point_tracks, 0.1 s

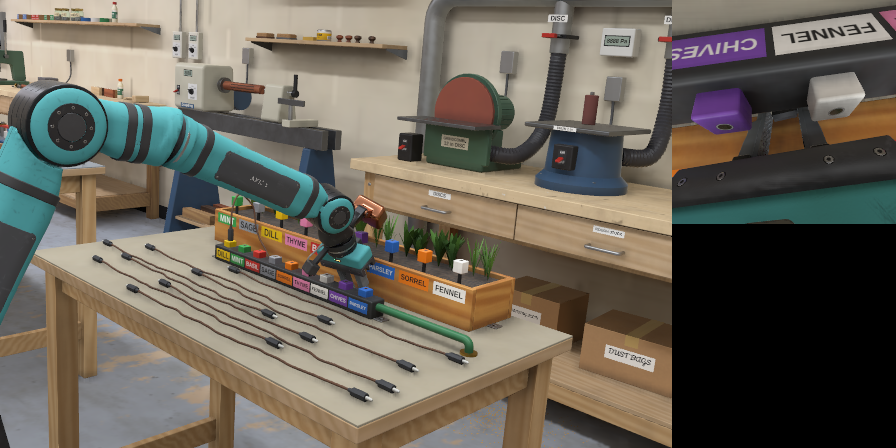R 46 139 1632, 28 75 59, -78 -18 60, 30. Camera 505, 6 -97 -22
0: (341.2, 246.7, 1.561)
1: (366.1, 290.9, 1.617)
2: (347.2, 285.4, 1.647)

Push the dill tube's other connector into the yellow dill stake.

0: (341.3, 246.9, 1.561)
1: (360.4, 289.4, 1.626)
2: (352.9, 287.2, 1.638)
